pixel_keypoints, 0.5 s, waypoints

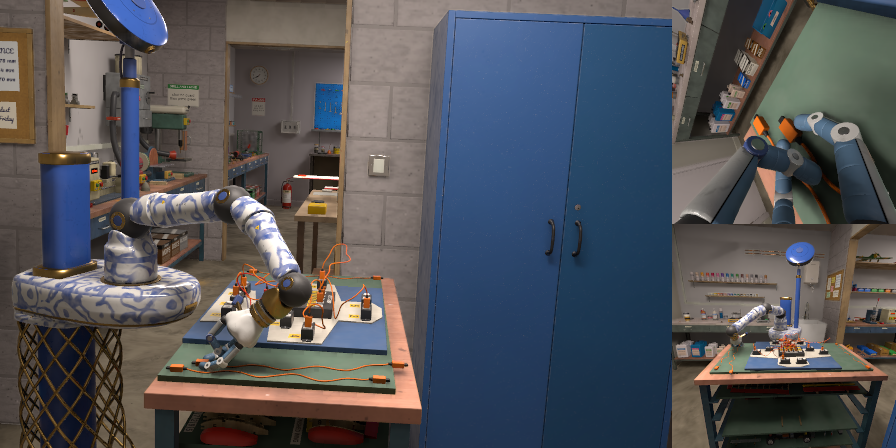R -289 291 1428, -80 60 9, 60 79 13, 32, tips 0 28 102, 20 11 146, -19 10 146. Base. Camera 555, 4 -99 -15

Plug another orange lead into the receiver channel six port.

R411651501361687501373709500t500500499i492499501m509500501 B500500500
